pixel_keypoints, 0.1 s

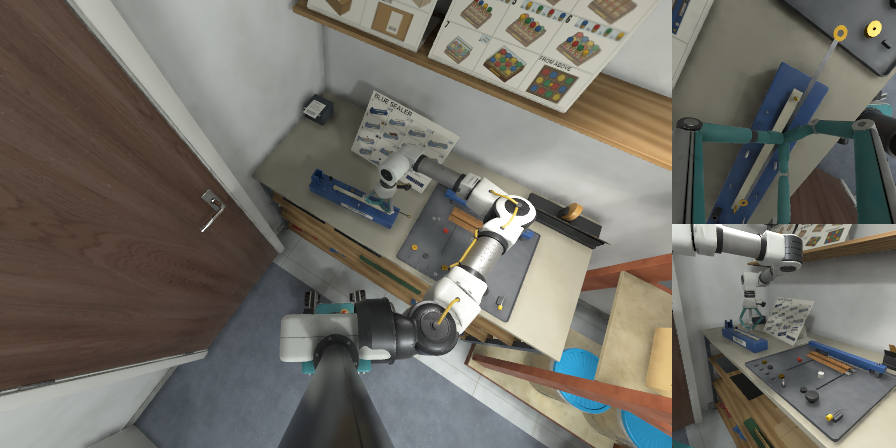R 185 -77 1112, -1 37 93, -51 80 -32, 0, tips 0 -7 166, 5 2 167, -5 2 167. Base. Camera 1103, -1 -36 -93

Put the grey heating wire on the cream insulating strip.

R531444521529461519527467520t500505497i492496495m507496496 B500500500
